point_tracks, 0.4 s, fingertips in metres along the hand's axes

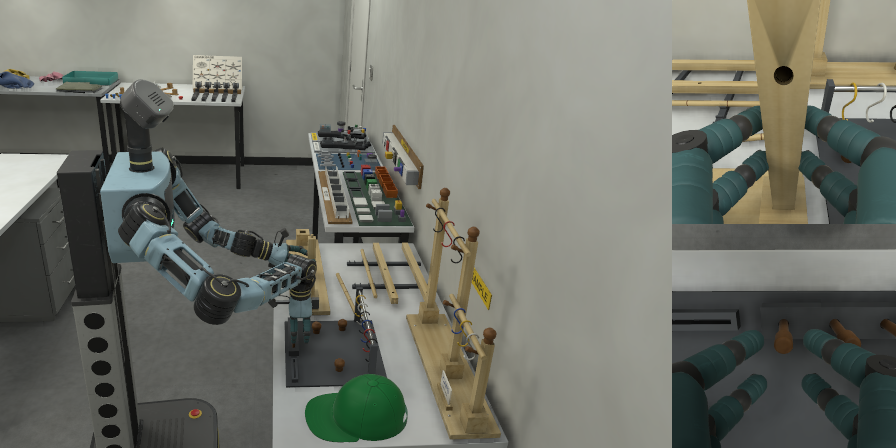R -106 324 1681, -4 91 42, -10 -42 90, 26, tips 19 -21 131, 19 21 131, -19 21 131, -19 -21 131. L -85 127 1838, 92 29 25, 11 43 -90, 17, tips 19 16 129, 19 -17 131, -19 -16 130, -19 16 130. Base. Camera 1060, 5 -91 -42
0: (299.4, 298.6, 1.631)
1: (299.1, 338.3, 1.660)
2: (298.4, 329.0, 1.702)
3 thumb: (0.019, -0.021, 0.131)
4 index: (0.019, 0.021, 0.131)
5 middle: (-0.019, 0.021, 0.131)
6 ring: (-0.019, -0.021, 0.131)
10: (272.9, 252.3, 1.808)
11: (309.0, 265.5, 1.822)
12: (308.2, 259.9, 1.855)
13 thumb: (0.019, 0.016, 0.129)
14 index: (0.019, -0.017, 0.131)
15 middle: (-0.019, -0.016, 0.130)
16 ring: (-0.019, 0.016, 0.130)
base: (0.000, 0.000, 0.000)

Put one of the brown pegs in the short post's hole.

0: (300.6, 299.0, 1.632)
1: (300.1, 338.7, 1.661)
2: (299.4, 329.4, 1.703)
3 thumb: (0.019, -0.021, 0.130)
4 index: (0.019, 0.022, 0.131)
5 middle: (-0.019, 0.022, 0.131)
6 ring: (-0.019, -0.022, 0.131)
10: (273.9, 252.3, 1.808)
11: (309.6, 264.8, 1.829)
12: (309.1, 261.4, 1.849)
13 thumb: (0.019, -0.011, 0.114)
14 index: (0.019, 0.027, 0.098)
15 middle: (-0.019, 0.026, 0.099)
16 ring: (-0.019, -0.026, 0.100)
